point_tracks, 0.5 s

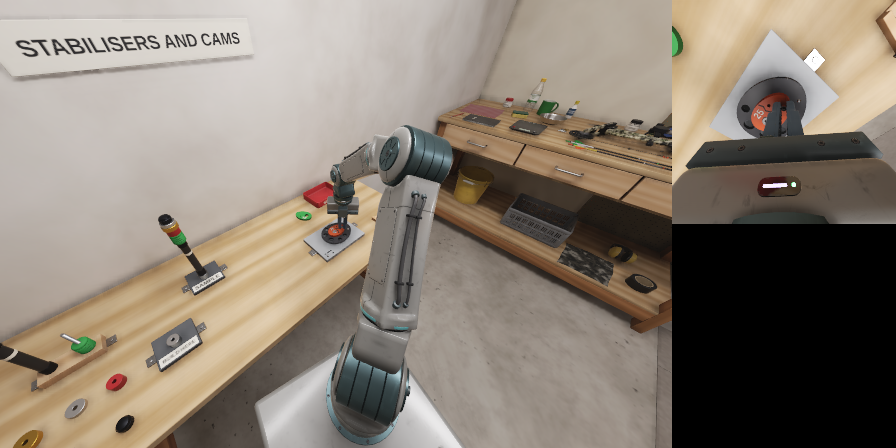R 24 5 867, 0 73 68, 100 2 -2, 7. Base. Camera 644, 0 -73 -68
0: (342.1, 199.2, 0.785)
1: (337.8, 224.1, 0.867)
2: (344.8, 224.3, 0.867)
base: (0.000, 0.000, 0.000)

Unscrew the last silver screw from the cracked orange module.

0: (342.2, 199.0, 0.786)
1: (336.2, 222.8, 0.872)
2: (346.5, 225.3, 0.862)
